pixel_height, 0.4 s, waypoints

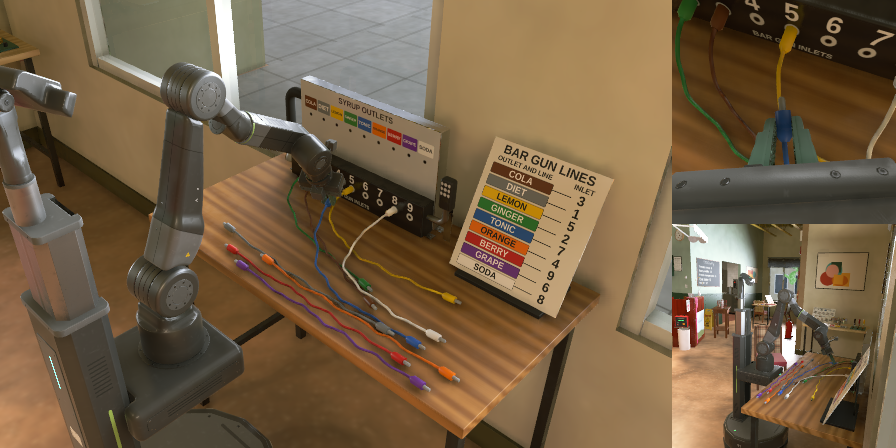R -24 970 1564, 16 86 48, 94 1 -34, 16. Base. Camera 1061, 0 56 83, 100 0 0

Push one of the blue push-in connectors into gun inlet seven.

R359200083500546499484
